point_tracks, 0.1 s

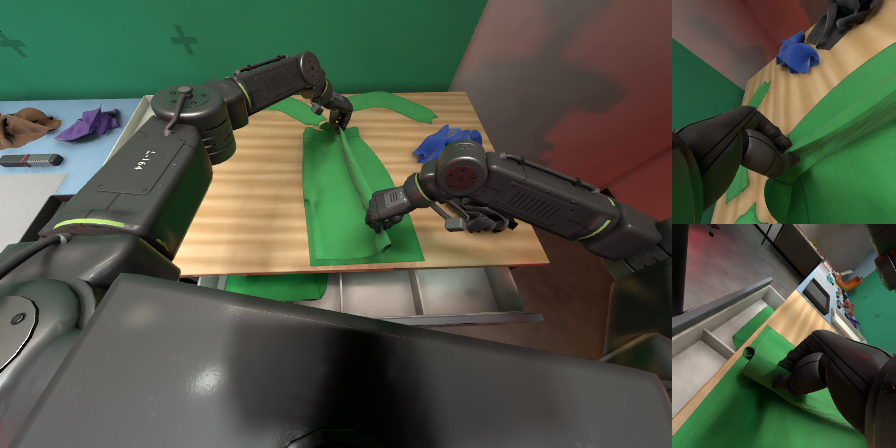R 97 8 496, 0 46 89, -100 3 -2, 0, tips 11 31 105, 18 43 106, 5 43 106, -10 37 102, -24 40 92. L 16 -290 682, 0 46 89, -93 33 -17, 0, tips 16 -28 104, 18 -40 105, 4 -37 105, -10 -38 103, -23 -40 92. Base. Head 10 62. Camera 687, 0 -47 -89
0: (390.7, 195.8, 0.390)
1: (383.3, 226.7, 0.496)
2: (374.3, 227.0, 0.496)
3: (0.011, 0.031, 0.105)
4: (0.018, 0.043, 0.106)
5: (0.005, 0.043, 0.106)
6: (-0.010, 0.037, 0.102)
7: (-0.024, 0.040, 0.092)
10: (341.2, 88.6, 0.576)
11: (337.3, 128.7, 0.681)
12: (343.4, 127.0, 0.684)
13: (0.016, -0.028, 0.104)
14: (0.018, -0.040, 0.105)
15: (0.004, -0.037, 0.105)
16: (-0.010, -0.038, 0.103)
17: (-0.023, -0.040, 0.092)
base: (0.000, 0.000, 0.000)
head: (0.175, 1.083)

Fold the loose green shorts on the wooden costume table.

0: (398.1, 201.7, 0.406)
1: (389.4, 230.3, 0.513)
2: (380.7, 230.7, 0.512)
3: (0.019, 0.073, 0.078)
4: (0.015, 0.019, 0.092)
5: (0.004, 0.031, 0.099)
6: (-0.009, 0.033, 0.100)
7: (-0.023, 0.040, 0.092)
10: (343.2, 92.2, 0.585)
11: (339.1, 131.2, 0.690)
12: (345.0, 129.5, 0.693)
13: (0.019, -0.063, 0.083)
14: (0.014, -0.018, 0.092)
15: (0.005, -0.027, 0.098)
17: (-0.023, -0.041, 0.092)
head: (0.174, 1.082)
